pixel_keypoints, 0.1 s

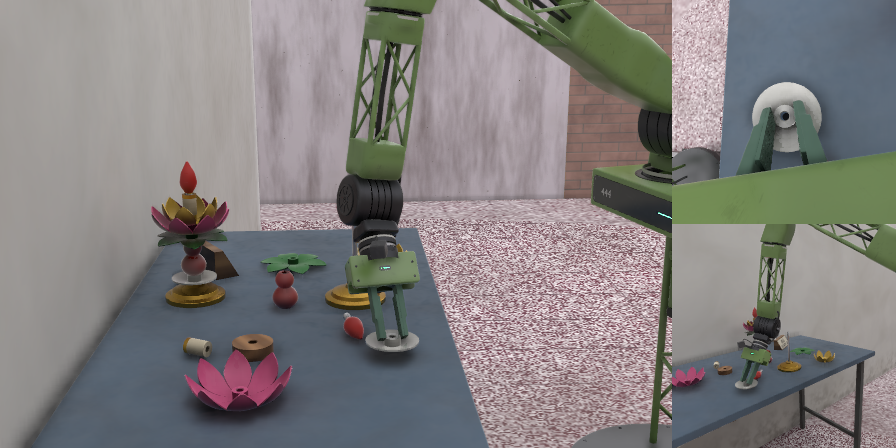R 91 184 1390, 14 93 -35, -97 7 -21, 25. Base. Camera 1333, -2 -97 -26

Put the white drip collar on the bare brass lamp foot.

R541531507564633507540636508 B500500500
